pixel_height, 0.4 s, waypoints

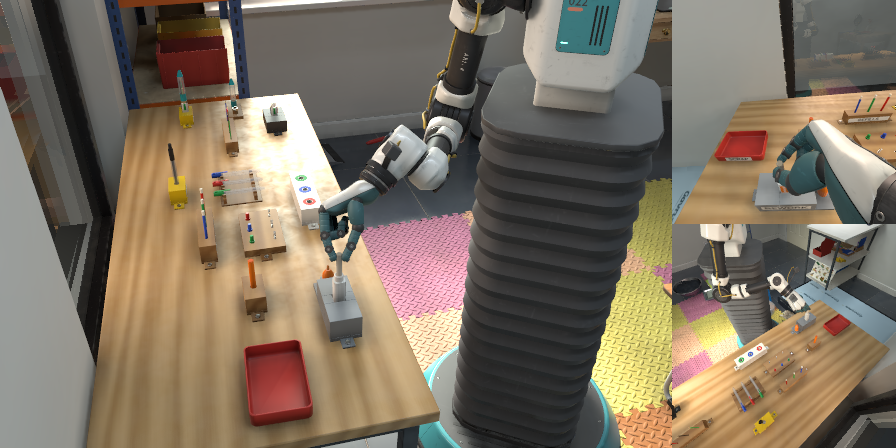R -1 655 852, -5 75 -66, -100 0 8, 0, tips 15 35 124, 16 56 125, 7 44 65, -10 41 58, -22 41 52. Base. Camera 804, -1 57 82, 100 1 0

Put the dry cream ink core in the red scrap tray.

R325228222507494501499t501508498i501493498m500500500r500500500l500500500 B500500500
